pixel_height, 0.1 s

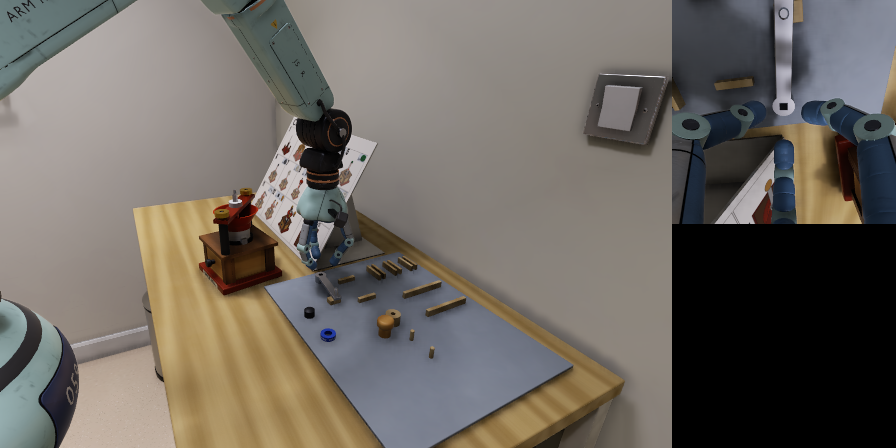R -21 368 706, -1 100 0, -99 -1 13, 34, tips 0 -25 147, 21 12 147, -21 12 147. Base. Camera 428, 1 39 92, 100 -3 0

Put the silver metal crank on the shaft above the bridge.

R320261051500500500501t500500500i500500500m500500500 B500500500
